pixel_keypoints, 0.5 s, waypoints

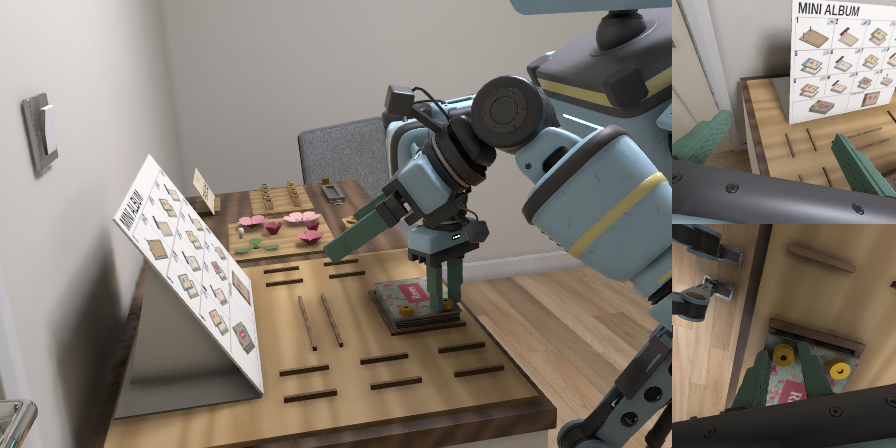R 172 116 1064, 7 95 30, -77 24 -59, 31. L 19 8 741, -74 54 40, 28 -29 91, 110. Base. Camera 482, -7 -95 -29

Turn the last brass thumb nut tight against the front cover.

R606500500602600509613618492 B500500500
